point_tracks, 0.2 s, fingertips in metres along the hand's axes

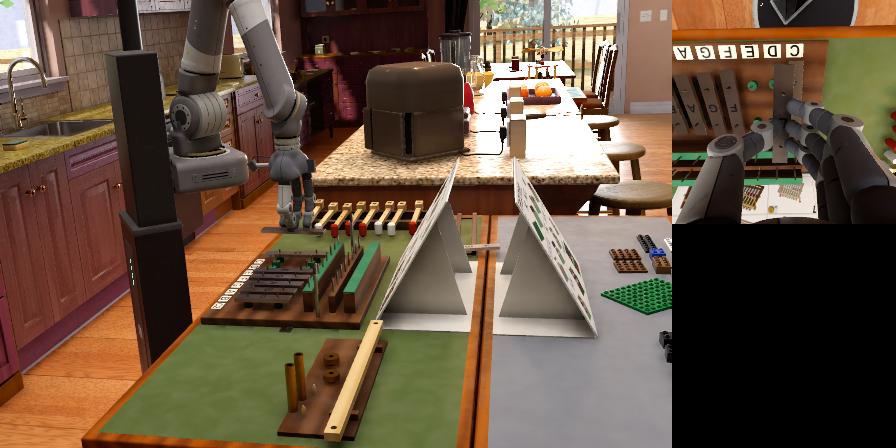R -104 -9 1853, 6 96 28, 28 -28 92, 3, tips 0 -14 176, 30 12 178, 0 12 178, -30 12 178. Base. Camera 627, -6 -96 -27
0: (288.5, 171.0, 1.819)
1: (290.6, 220.7, 1.842)
2: (293.7, 218.1, 1.863)
3 thumb: (0.000, -0.014, 0.176)
4 index: (0.030, 0.012, 0.178)
5 middle: (0.000, 0.012, 0.178)
6 ring: (-0.030, 0.012, 0.178)
base: (0.000, 0.000, 0.000)

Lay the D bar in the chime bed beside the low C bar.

0: (287.7, 182.6, 1.813)
1: (290.4, 232.2, 1.837)
2: (292.7, 229.9, 1.855)
3 thumb: (0.000, 0.001, 0.169)
4 index: (0.030, 0.005, 0.175)
5 middle: (0.000, 0.004, 0.175)
6 ring: (-0.030, 0.004, 0.175)
